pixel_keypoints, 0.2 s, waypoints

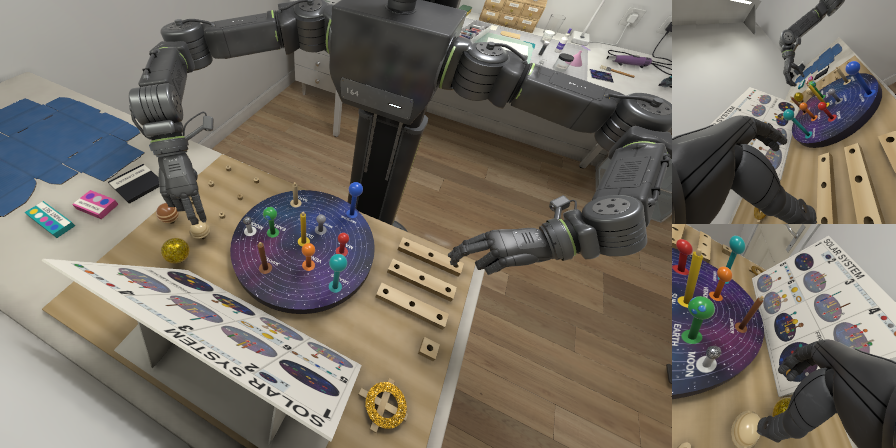R -287 -35 662, -6 61 79, 34 75 -56, 53, tips 13 7 105, 20 72 105, 5 72 105, -8 34 56, -18 33 50. L 248 68 572, -39 57 73, 92 24 30, 74, tips 13 4 104, 20 -82 105, 5 -83 105, -9 -34 56, -18 -33 49. Base. Camera 1488, 6 -61 -79

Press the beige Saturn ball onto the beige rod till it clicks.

R340425559356466552359506551t500500500i500501500m500500500r500500499l500500499 L691500500657564501614548498t500500500i500500500m500499500r500500499l500500500 B500500500
